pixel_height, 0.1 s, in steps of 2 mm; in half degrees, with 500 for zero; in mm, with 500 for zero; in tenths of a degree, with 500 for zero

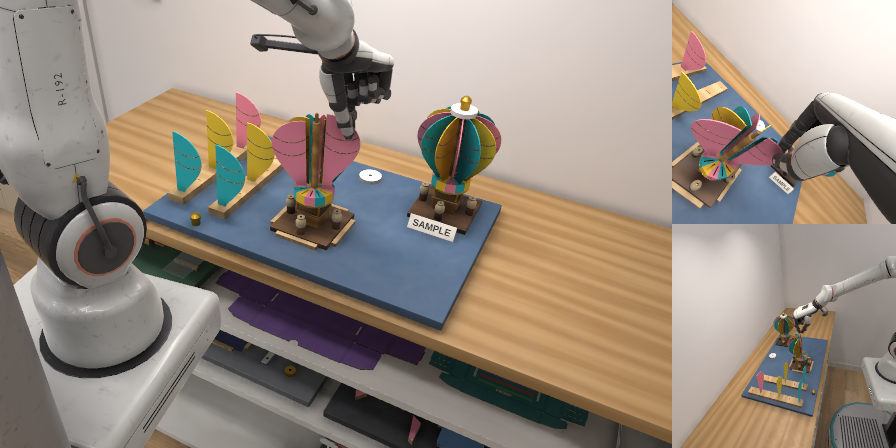R 51 502 992, 14 99 4, 31 -9 95, 0, tips 22 56 176, 24 75 178, 9 64 89, -15 61 80, -31 59 72. Base. Camera 1613, 3 59 81, 100 -5 0

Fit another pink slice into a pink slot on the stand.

R349128552t502508498i501491497m500499500r500500500l501500500 B500500500
